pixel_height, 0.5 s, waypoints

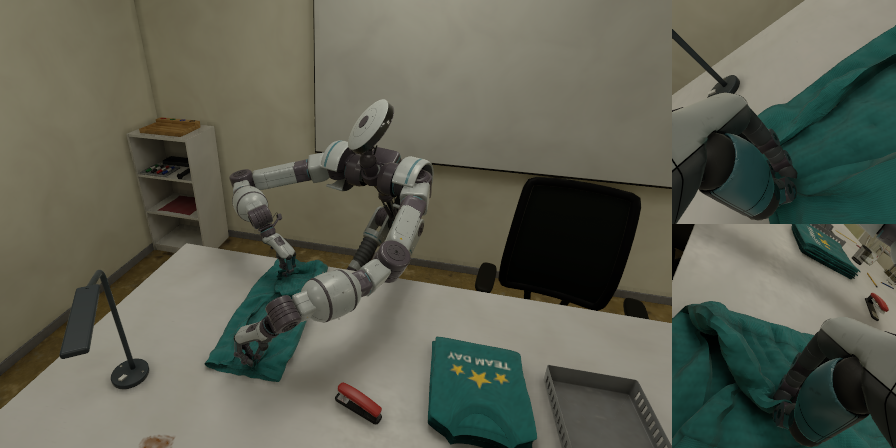R -196 997 1383, 0 100 0, 74 0 -67, 0, tips 21 53 151, 28 69 154, 7 66 152. L -248 1010 924, 0 100 0, 98 0 -19, 0, tips 23 -52 152, 30 -69 155, 6 -65 153. Base. Camera 1051, 1 49 87, 100 -1 0

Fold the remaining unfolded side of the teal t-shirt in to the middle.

R285271047t504526488i501479491m500495498 L253358037t503471487i499523490m501508496 B500500500
